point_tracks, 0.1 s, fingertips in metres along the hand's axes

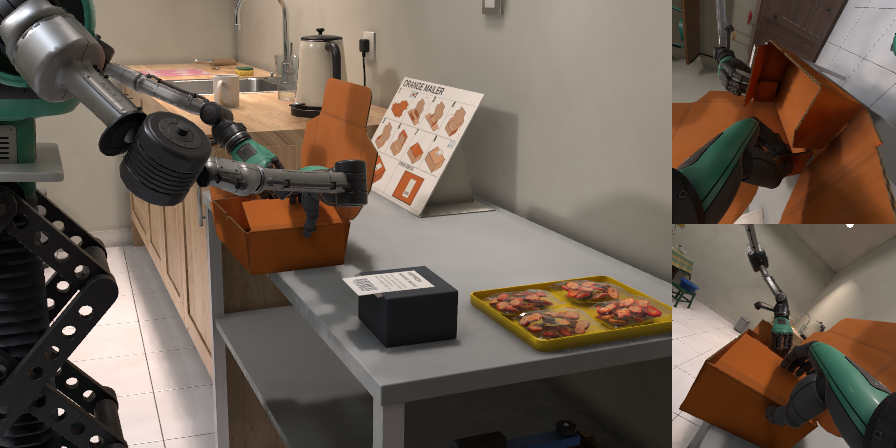R -61 -18 1518, -21 64 74, -28 -77 58, 62, tips 15 8 125, 21 84 125, 4 85 125, -13 85 121, -27 88 109. L -128 -42 1754, 49 78 38, -35 -22 91, 0, tips 15 -39 124, 22 -51 125, 5 -52 124, -12 -53 121, -28 -50 109. Base. Camera 1249, 0 -96 -26
0: (313.9, 167.0, 1.429)
1: (306.7, 230.7, 1.494)
2: (295.1, 195.9, 1.541)
3 thumb: (0.015, 0.008, 0.125)
4 index: (0.021, 0.084, 0.125)
5 middle: (0.004, 0.085, 0.125)
6 ring: (-0.013, 0.085, 0.121)
7 little: (-0.027, 0.088, 0.109)
10: (241.5, 155.4, 1.709)
11: (271.3, 201.9, 1.763)
12: (274.1, 203.7, 1.745)
13 thumb: (0.015, -0.039, 0.124)
14 index: (0.022, -0.051, 0.125)
15 middle: (0.005, -0.052, 0.124)
16 ring: (-0.012, -0.053, 0.121)
17 little: (-0.028, -0.050, 0.109)
base: (0.000, 0.000, 0.000)

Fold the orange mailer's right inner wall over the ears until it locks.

0: (309.8, 161.6, 1.447)
1: (306.4, 230.1, 1.495)
2: (293.7, 200.3, 1.552)
4 index: (0.021, 0.085, 0.125)
5 middle: (0.004, 0.086, 0.126)
6 ring: (-0.013, 0.085, 0.122)
10: (233.7, 163.4, 1.709)
11: (267.0, 207.1, 1.764)
12: (269.6, 209.1, 1.746)
13 thumb: (0.017, -0.064, 0.112)
14 index: (0.019, -0.034, 0.116)
15 middle: (0.005, -0.046, 0.121)
16 ring: (-0.012, -0.052, 0.120)
17 little: (-0.027, -0.050, 0.109)
